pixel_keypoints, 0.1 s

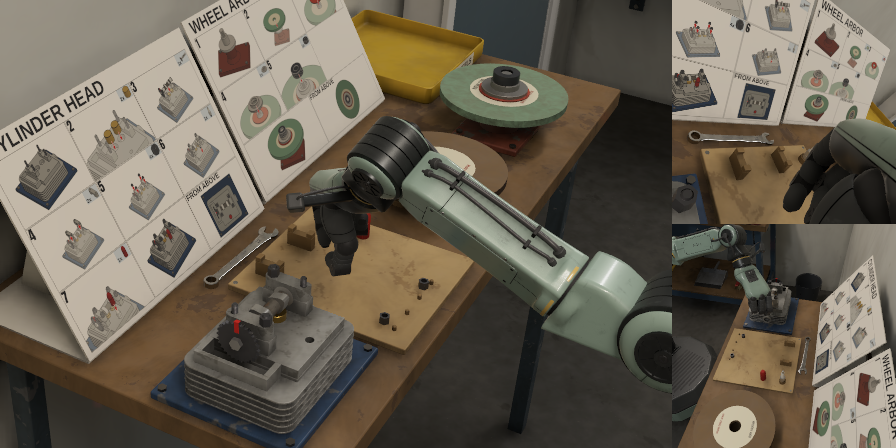R -6 41 1416, -7 80 60, -23 -60 77, 11, tips 23 35 129, 23 78 131, 8 53 89, -13 48 79. Camera 918, 5 -84 -55

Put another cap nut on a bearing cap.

R533430523528552523520533520t500500500i500500500m500500500r500500500
